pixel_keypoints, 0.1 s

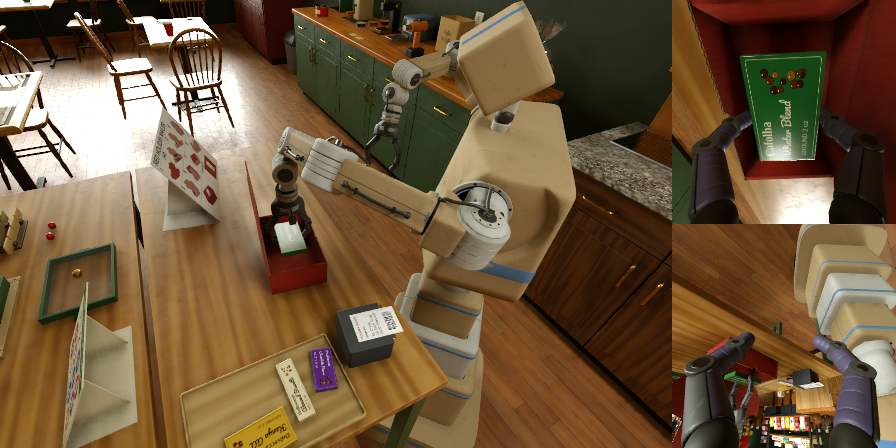R 155 -207 1226, -18 94 30, 92 27 -27, 66, tips 0 -42 146, 0 41 146. L -136 36 1041, -3 75 66, -95 18 -25, 69, tips 0 45 146, 0 -41 146. Base. Camera 825, 2 -75 -66

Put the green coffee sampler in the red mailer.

R551359500t500500500i500500500 L451484523442533523466525519t500485498i500522496 B500500500
